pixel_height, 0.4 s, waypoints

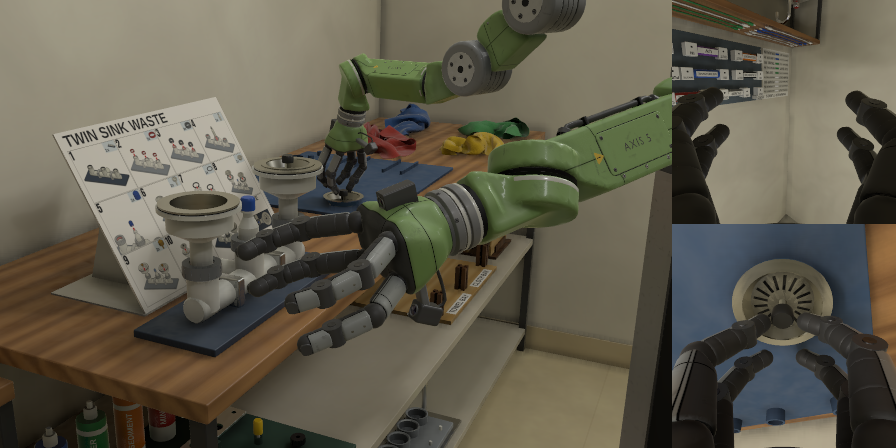R 7 442 1676, -16 97 20, -76 0 -65, 21, tips 18 -18 147, 18 19 147, -18 19 147, -18 -19 147. L -43 246 585, -89 26 -39, 40 0 -92, 104, tips 18 60 147, 18 -60 147, -18 -60 147, -18 60 147. Base. Camera 492, 0 31 95, 100 0 0

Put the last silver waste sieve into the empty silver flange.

R338186042500500500480t500507498i500491497m500490498r500510498 L280291246500500500501t500499500i500500500m500500500r500500500 B500500500
